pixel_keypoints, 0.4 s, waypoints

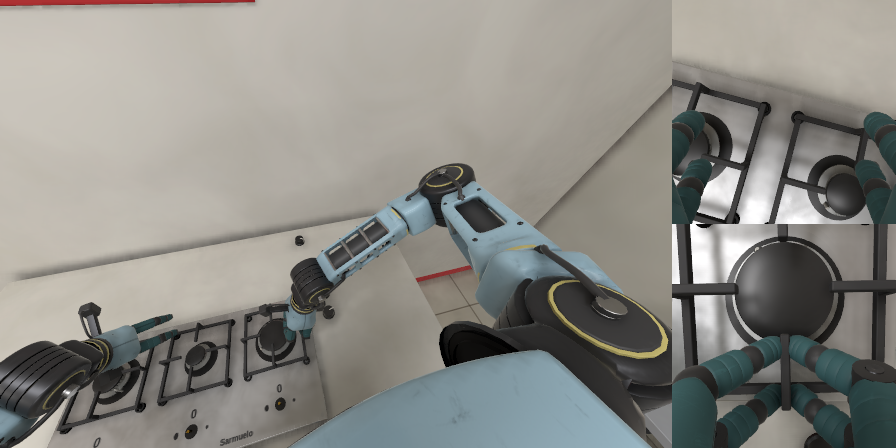R -108 265 576, -28 70 65, -24 -71 66, 0, tips 19 -7 130, 19 8 131, -19 9 130, -19 -6 130. L -433 254 493, -24 26 93, 88 -36 33, 102, tips 19 59 131, 19 -59 131, -19 -59 131, -19 59 131. Base. Camera 671, 0 -67 -74

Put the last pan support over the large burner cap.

R467622507458661503457645511t500524485i500460468m500462471r500536471 L264693500337648502269694498t500500500i500500500m500500500r500500500 B500500500
